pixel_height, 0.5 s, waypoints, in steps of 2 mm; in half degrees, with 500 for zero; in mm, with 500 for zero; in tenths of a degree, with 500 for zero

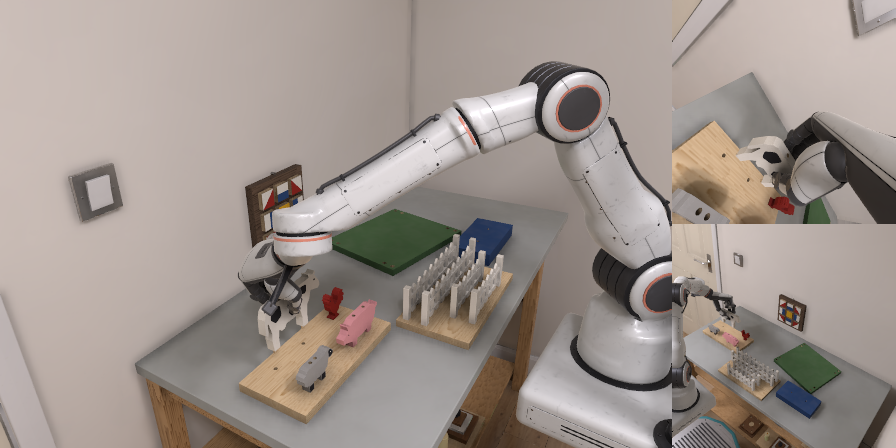R -118 555 845, 26 88 40, -84 -1 55, 12, tips 21 51 175, 34 84 177, 8 85 177, -14 61 80, -31 59 72. Base. Camera 1453, -2 41 91, 100 4 0

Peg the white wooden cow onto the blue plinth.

R312251458500500500489t504534486i497482493m499484493r500500500l501500500 B500500500
